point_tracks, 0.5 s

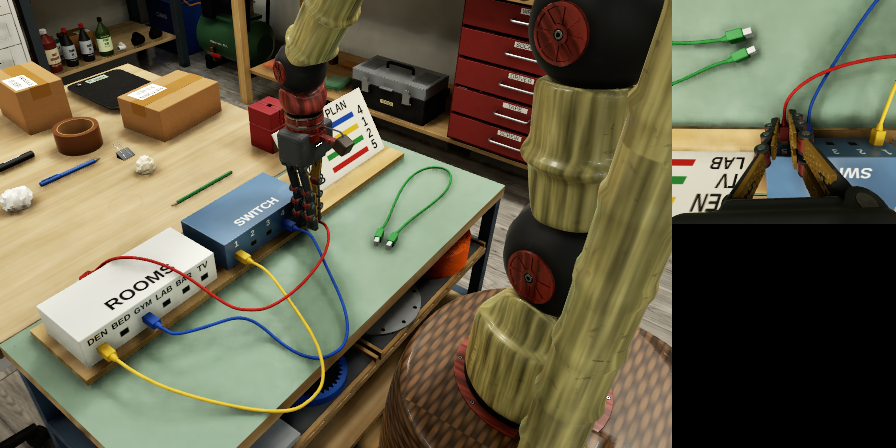R -46 -17 1059, 3 81 58, -58 49 -65, 13. Base. Camera 670, 0 -80 -60
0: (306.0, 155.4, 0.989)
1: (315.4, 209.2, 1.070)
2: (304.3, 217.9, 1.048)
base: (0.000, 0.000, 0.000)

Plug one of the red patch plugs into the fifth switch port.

0: (307.5, 156.9, 0.986)
1: (312.4, 211.5, 1.065)
2: (305.3, 216.6, 1.052)
